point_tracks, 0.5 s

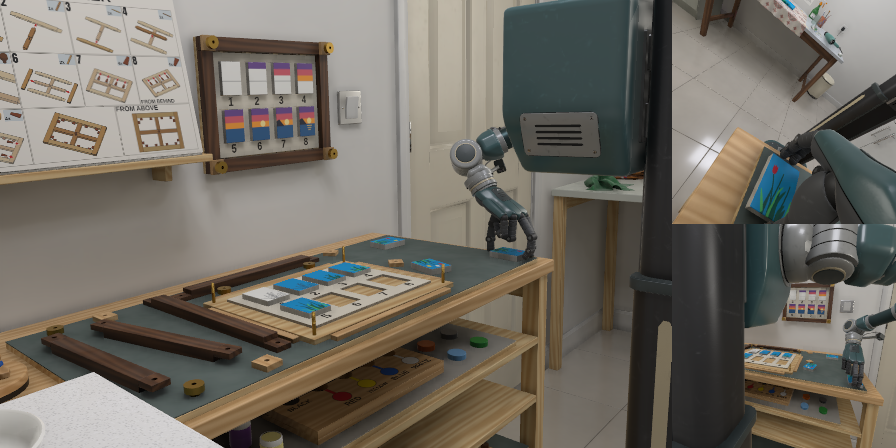R 377 55 1354, 4 98 19, 65 12 -75, 78, tips 15 0 125, 23 93 125, 6 93 125, -10 40 66, -22 39 59. Base. Camera 357, -4 -98 -19
0: (509.2, 193.5, 1.331)
1: (489.5, 244.8, 1.391)
2: (528.3, 251.7, 1.318)
3: (0.015, 0.000, 0.125)
4: (0.023, 0.093, 0.125)
5: (0.006, 0.093, 0.125)
6: (-0.010, 0.040, 0.066)
7: (-0.022, 0.039, 0.059)
base: (0.000, 0.000, 0.000)

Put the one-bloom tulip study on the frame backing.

0: (509.3, 194.4, 1.331)
1: (491.2, 246.0, 1.388)
2: (526.5, 252.3, 1.321)
3: (0.015, 0.004, 0.125)
4: (0.023, 0.088, 0.125)
5: (0.006, 0.088, 0.125)
7: (-0.021, 0.039, 0.059)
